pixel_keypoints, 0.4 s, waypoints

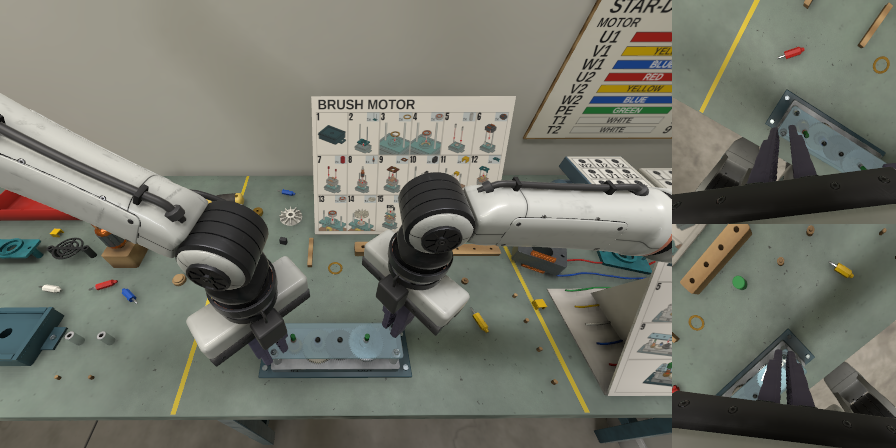R 94 163 469, 0 67 74, 63 58 -52, 8. L -97 192 442, 0 67 74, 76 -48 44, 17. Base. Head 0 48. Camera 530, 0 -67 -74

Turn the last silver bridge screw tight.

R571591501547631511567661494 L421634500441678492431692508 B500500500
